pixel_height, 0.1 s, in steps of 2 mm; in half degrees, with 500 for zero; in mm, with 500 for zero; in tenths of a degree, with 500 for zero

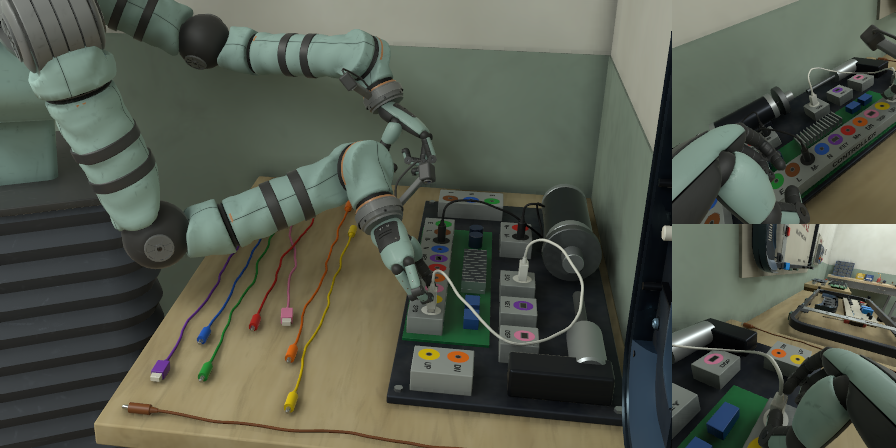R 131 583 1099, 58 81 -13, -18 -3 -98, 11, tips 15 23 91, 14 56 92, 5 37 58. L 109 519 1379, -15 91 -40, -96 -5 27, 11, tips 14 -22 91, 14 -56 92, 6 -36 62. Base. Camera 1484, 0 40 92, 100 -1 0

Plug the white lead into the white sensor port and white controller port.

R432294452504499514499t500500500i500500500m500499504 L403174482500500500501t500501500i500499500m500500500 B500500500
